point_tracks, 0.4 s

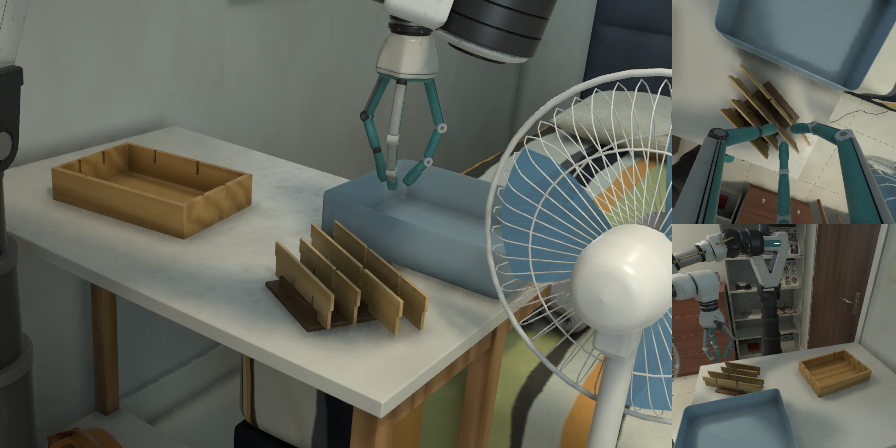R 83 -64 1253, -7 92 38, 72 31 -62, 24, tips 0 -19 199, 16 9 200, -16 9 200. Camera 606, 7 -92 -38
0: (403.1, 92.6, 1.207)
1: (382.4, 172.4, 1.266)
2: (406.6, 181.2, 1.239)
3: (0.000, -0.019, 0.199)
4: (0.016, 0.009, 0.200)
5: (-0.016, 0.009, 0.200)

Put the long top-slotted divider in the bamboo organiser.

0: (400.1, 107.8, 1.236)
1: (376.9, 187.0, 1.287)
2: (407.3, 191.8, 1.277)
3: (0.000, -0.019, 0.200)
